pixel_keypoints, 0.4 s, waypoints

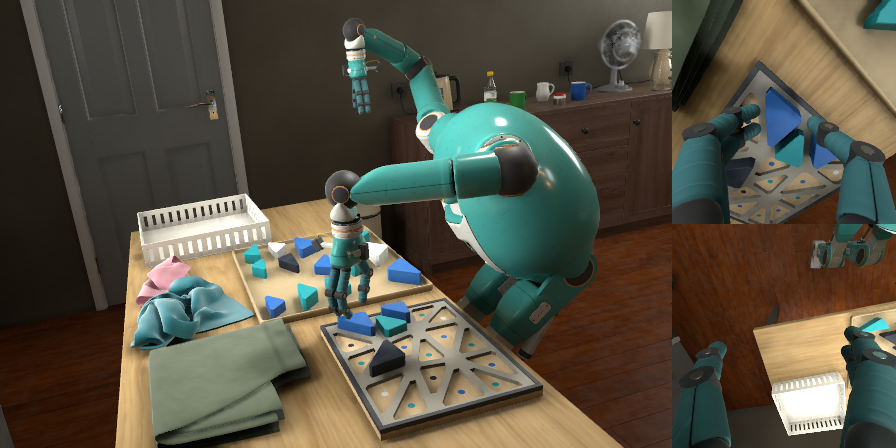R 77 -381 1893, 9 94 33, 16 31 -94, 126, tips 0 -75 146, 12 74 147, -12 74 147. L 34 157 1163, 8 94 33, 57 -31 76, 51, tips 0 35 145, 12 -34 147, -12 -34 147. Base. Camera 1361, -9 -94 -33

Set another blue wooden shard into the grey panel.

R520267500i500500500m500500500 L459516560481588549449604566t500500500i500500500m500500500 B500500500
